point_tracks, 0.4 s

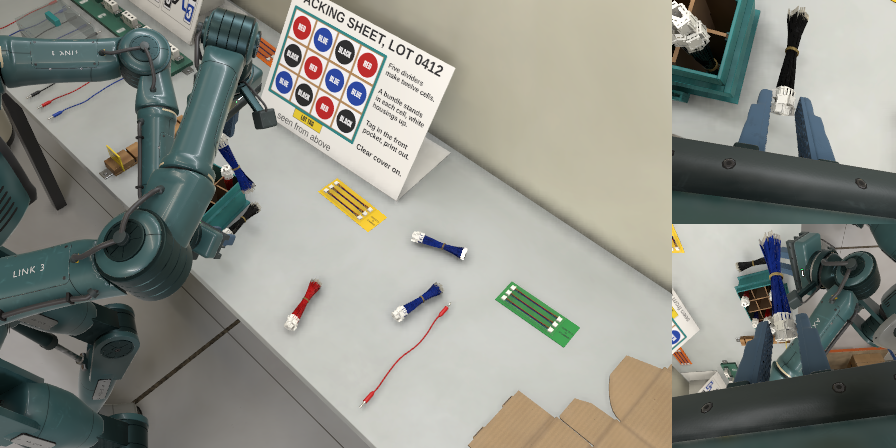R -175 -135 1061, -21 48 85, -57 65 -51, 24. L -216 22 1334, 36 5 93, 84 43 -35, 24. Base. Camera 1132, 0 -62 -78
0: (225.2, 81.9, 0.959)
1: (228.7, 125.3, 1.073)
2: (209.9, 142.3, 1.050)
10: (185.9, 232.1, 1.222)
11: (230.1, 239.7, 1.326)
12: (212.2, 229.8, 1.342)
base: (0.000, 0.000, 0.000)

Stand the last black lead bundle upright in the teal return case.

0: (225.1, 81.7, 0.959)
1: (226.5, 127.2, 1.070)
2: (212.0, 140.2, 1.053)
10: (159.2, 178.1, 1.156)
11: (198.5, 203.8, 1.262)
12: (184.3, 195.9, 1.274)
